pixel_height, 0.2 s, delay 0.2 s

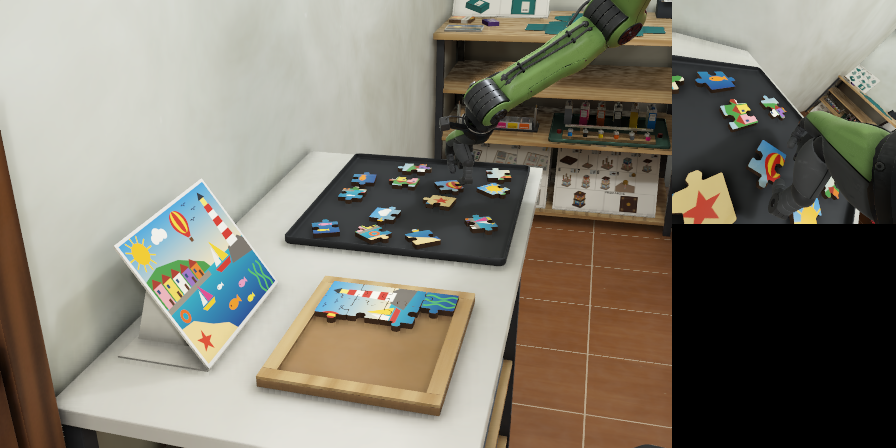R 236 598 1571, -1 100 2, -17 -2 98, 33, tips 15 14 109, 16 80 110, 6 44 74, -10 40 66. Base. Camera 623, -1 40 91, 100 3 0

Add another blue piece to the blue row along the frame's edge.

R456186008498500499501t500499501i500500501m500500500r500500499 B500500500
